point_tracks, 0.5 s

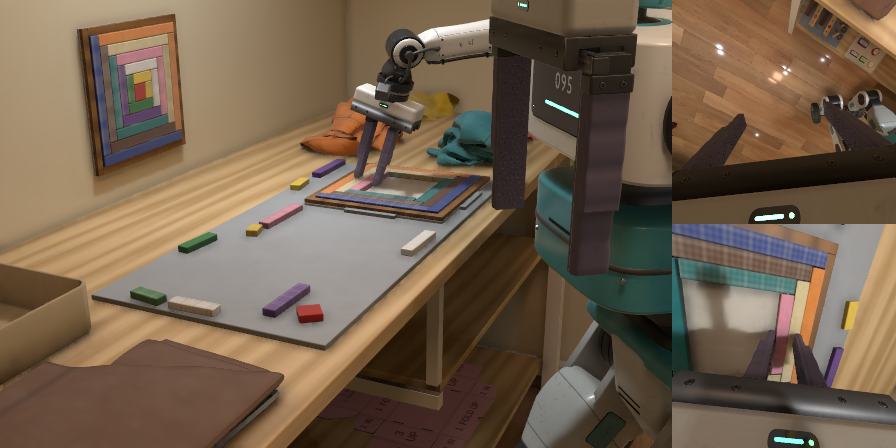R 64 -96 1694, -24 87 44, -86 -40 32, 30. L 149 -2 619, 2 94 33, -19 -32 93, 128. Base. Camera 507, -2 -94 -33
0: (383.8, 117.5, 1.642)
1: (379.0, 178.8, 1.686)
2: (356.7, 169.1, 1.702)
10: (553.7, 50.8, 0.580)
11: (505.1, 190.4, 0.688)
12: (590.9, 257.0, 0.551)
base: (0.000, 0.000, 0.000)

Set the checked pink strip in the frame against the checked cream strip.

0: (380.2, 106.0, 1.616)
1: (376.5, 168.7, 1.660)
2: (354.0, 159.4, 1.676)
10: (554.0, 50.5, 0.579)
11: (505.3, 190.2, 0.688)
12: (591.2, 256.8, 0.550)
